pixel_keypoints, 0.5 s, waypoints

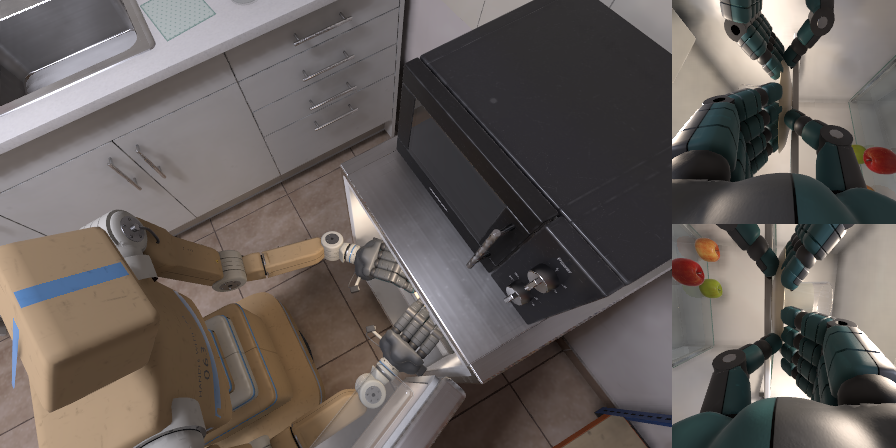R 269 253 1020, 67 -72 19, -16 -39 -91, 0, tips 0 -17 179, 43 6 182, 14 6 182, -14 6 182, -43 6 182. L 227 153 1078, 90 31 -31, 16 42 89, 0, tips 0 14 179, 43 -13 182, 14 -13 182, -14 -12 182, -43 -13 182. Camera 1593, -10 -39 -92

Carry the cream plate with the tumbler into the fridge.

R566682501593633505594630497t500497500i500503500m500503500r500503500l500503500 L539556496576578500576573493t500503501i500496500m500496500r500496500l500496500
